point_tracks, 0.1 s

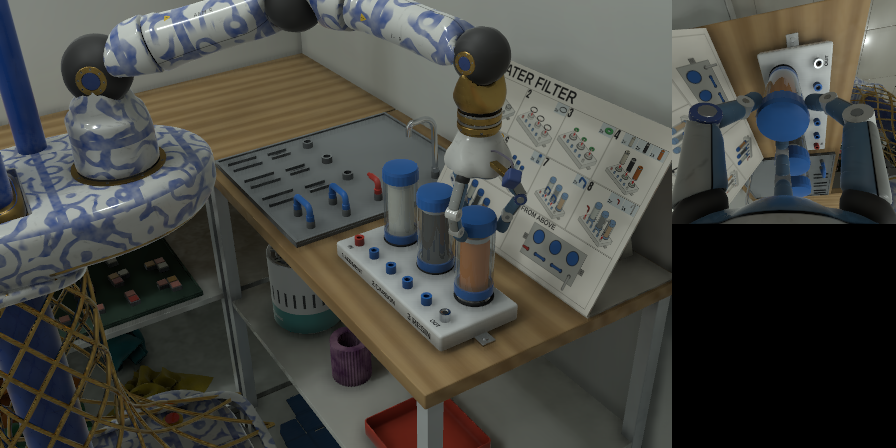R 202 -3 1171, 6 85 52, -98 -4 17, 56, tips 0 -36 147, 29 19 146, -34 16 146. Base. Camera 782, -6 -85 -52
0: (477.4, 146.6, 1.108)
1: (501.5, 222.2, 1.164)
2: (448.2, 220.3, 1.177)
3: (0.000, -0.036, 0.147)
4: (0.029, 0.019, 0.146)
5: (-0.034, 0.016, 0.146)
base: (0.000, 0.000, 0.000)

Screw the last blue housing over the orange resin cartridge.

0: (477.4, 147.6, 1.108)
1: (501.6, 221.6, 1.168)
2: (447.1, 223.4, 1.172)
3: (0.000, -0.038, 0.147)
4: (0.032, 0.020, 0.146)
5: (-0.034, 0.018, 0.146)
